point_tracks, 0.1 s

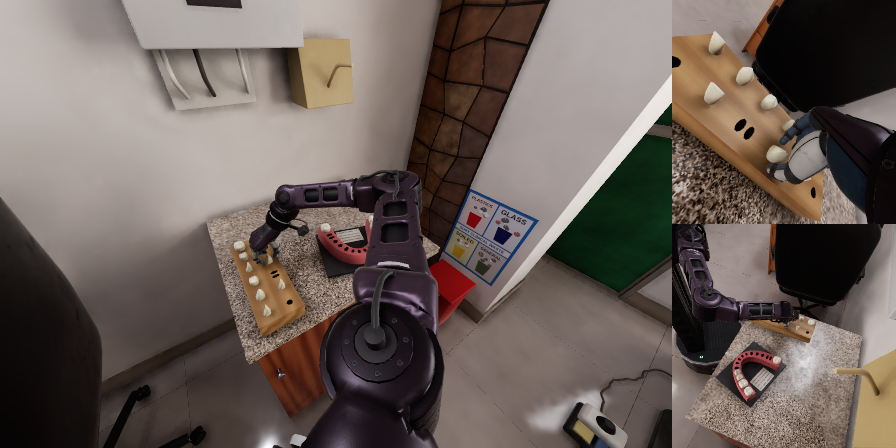R -196 97 643, -5 69 72, -85 35 -40, 17, tips 13 18 104, 13 60 105, 5 37 62, -8 34 55, -18 33 50. Base. Head -69 39. Camera 541, 0 -78 -63
0: (258.5, 228.8, 0.556)
1: (272.9, 254.2, 0.650)
2: (260.2, 259.6, 0.635)
3: (0.013, 0.018, 0.104)
4: (0.013, 0.060, 0.105)
5: (0.005, 0.037, 0.062)
6: (-0.008, 0.034, 0.055)
7: (-0.018, 0.033, 0.050)
base: (0.000, 0.000, 0.000)
head: (-1.197, 0.679)

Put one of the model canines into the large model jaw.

0: (258.9, 229.9, 0.559)
1: (272.3, 255.4, 0.651)
2: (261.5, 260.0, 0.639)
3: (0.013, 0.023, 0.103)
4: (0.013, 0.056, 0.104)
5: (0.005, 0.037, 0.061)
7: (-0.017, 0.033, 0.049)
